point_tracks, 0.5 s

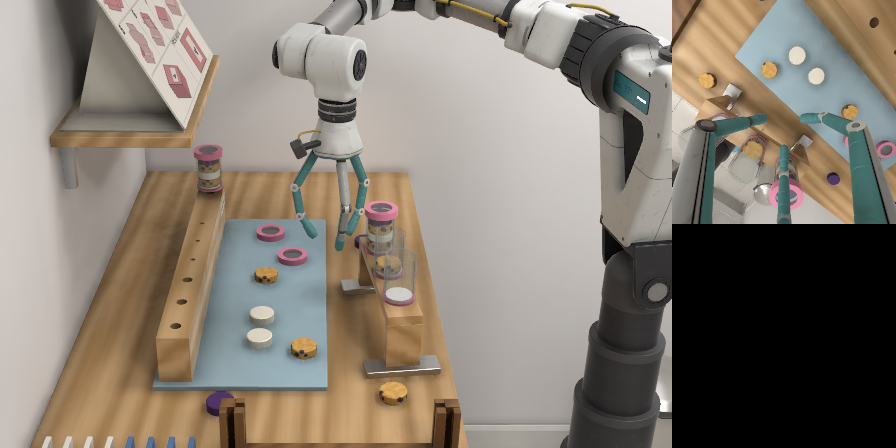R -4 17 1557, -3 91 42, -24 -42 88, 56, tips 0 -35 199, 30 17 199, -30 17 200. Base. Camera 868, 1 -90 -43
0: (334.6, 165.6, 1.506)
1: (338.5, 243.6, 1.524)
2: (327.3, 223.9, 1.590)
3: (0.000, -0.035, 0.199)
4: (0.030, 0.017, 0.199)
5: (-0.030, 0.017, 0.200)
base: (0.000, 0.000, 0.000)

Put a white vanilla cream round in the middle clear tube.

0: (275.1, 222.6, 1.553)
1: (278.0, 297.9, 1.569)
2: (267.7, 276.8, 1.635)
4: (0.030, 0.018, 0.199)
